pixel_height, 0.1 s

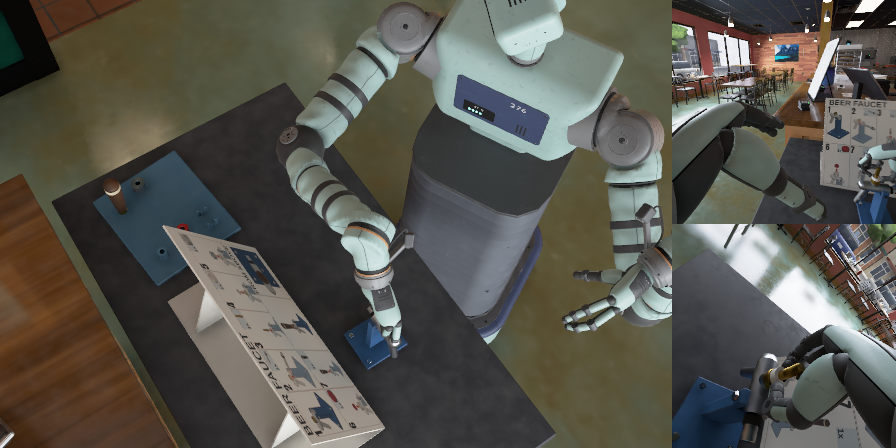R 111 1386 516, -1 100 -1, 29 -1 -96, 9, tips 15 25 91, 15 54 91, 5 37 54. L 393 1191 492, -77 62 11, 34 26 90, 81, tips 13 10 103, 18 -89 104, 3 -89 105. Base. Camera 1522, 1 89 46, 100 -2 0

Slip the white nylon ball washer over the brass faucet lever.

R385323145500500500507t499494500i499506500m500500501 L574297331 B500500500
